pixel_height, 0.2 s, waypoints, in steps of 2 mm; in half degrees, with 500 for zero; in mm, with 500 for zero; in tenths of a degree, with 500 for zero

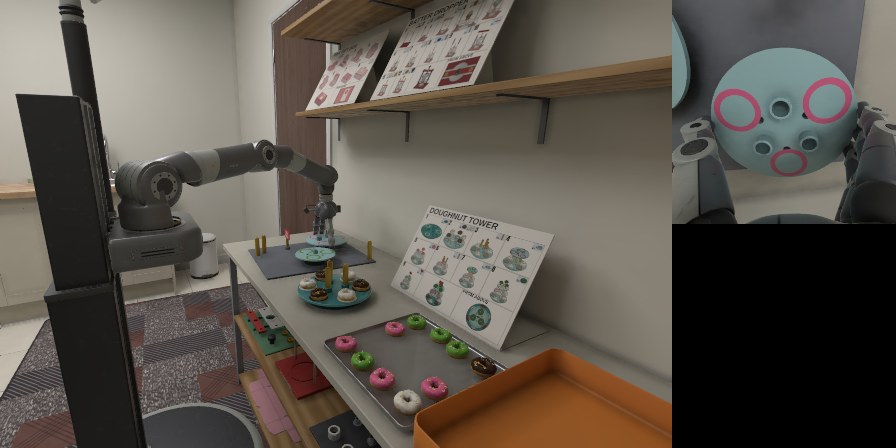R -43 442 1512, 0 100 -1, -25 1 97, 152, tips 0 -103 170, 30 98 174, 0 102 171, -30 98 173. Base. Camera 1246, 0 24 97, 100 0 0

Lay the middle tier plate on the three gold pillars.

R326233417500500500500t500516507i500493503m500490505r500491504 B500500500
